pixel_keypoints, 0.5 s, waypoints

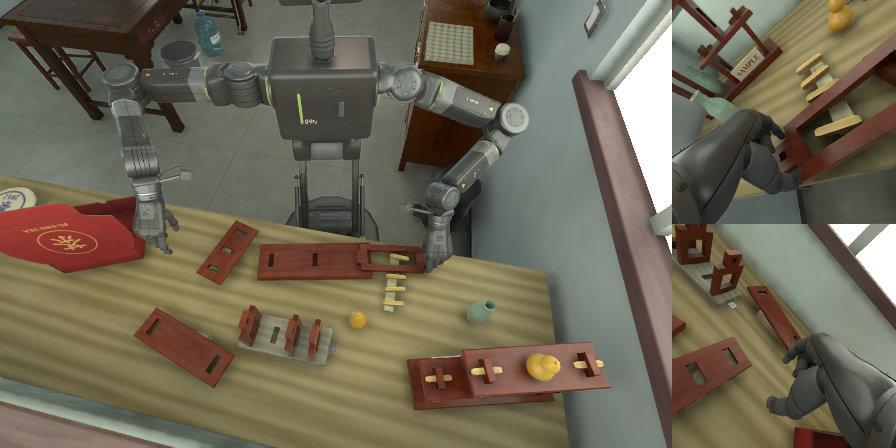R -447 42 883, 1 51 86, 1 86 -51, 37, tips 15 11 124, 15 83 126, 6 44 75, -10 40 66, -21 39 60. L 283 111 1014, 1 51 86, -1 -86 51, 37, tips 15 -11 125, 15 -83 125, 6 -44 74, -10 -40 66, -22 -39 60. Base. Camera 947, -1 -51 -86

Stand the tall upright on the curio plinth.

R315487499340507502334538497t500500500i500500500m500500500r500500500l500500500 L598526501587538503591567498t500499500i500501500m500501500r500500500l500500500 B500500500
